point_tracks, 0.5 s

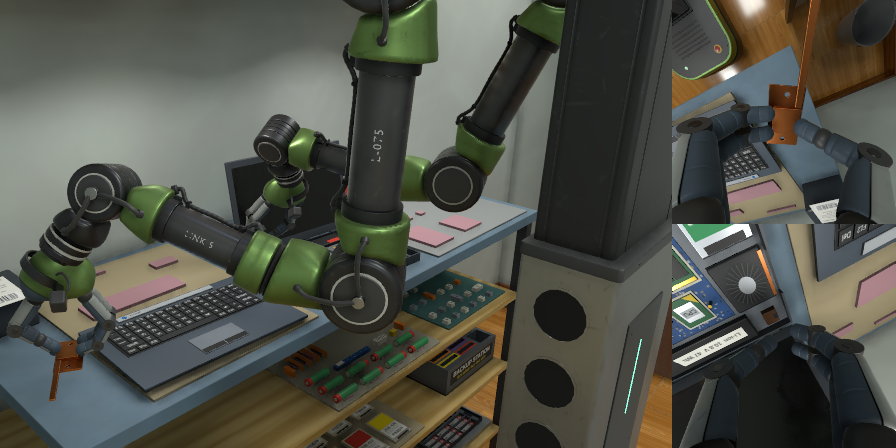R -154 24 1343, -45 78 44, -80 -14 -58, 15, tips 0 -16 146, 12 15 147, -12 16 147. L -363 174 861, -2 93 36, -96 9 -28, 19, tips 0 18 129, 12 -17 131, -12 -17 131. Base. Camera 1441, 2 -93 -36
0: (285.8, 188.8, 1.291)
1: (269.4, 235.2, 1.353)
2: (255.2, 233.1, 1.333)
3: (0.000, -0.016, 0.146)
4: (0.012, 0.015, 0.147)
5: (-0.012, 0.016, 0.147)
10: (56.5, 271.1, 0.818)
11: (53.2, 353.1, 0.856)
12: (83.6, 349.0, 0.866)
13: (0.000, 0.018, 0.129)
14: (0.012, -0.017, 0.131)
15: (-0.012, -0.017, 0.131)
base: (0.000, 0.000, 0.000)

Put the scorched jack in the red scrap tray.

0: (260.8, 192.5, 1.315)
1: (265.5, 243.3, 1.371)
2: (252.2, 246.9, 1.349)
5: (-0.012, 0.015, 0.147)
10: (56.4, 271.0, 0.818)
11: (58.9, 352.2, 0.858)
12: (77.8, 349.7, 0.864)
13: (0.000, 0.011, 0.126)
14: (0.012, -0.012, 0.128)
15: (-0.012, -0.010, 0.127)
